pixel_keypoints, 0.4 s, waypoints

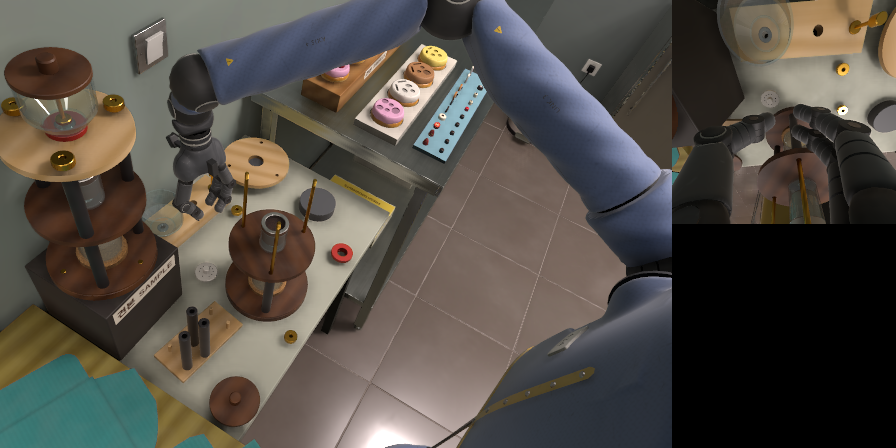R -282 -39 1111, -8 67 74, 65 -53 55, 22, tips 0 -23 177, 15 21 178, -15 22 178. Camera 1816, 18 -61 -77

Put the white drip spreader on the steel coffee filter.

R369430500368498500380477506t500500500i500500500m500501501
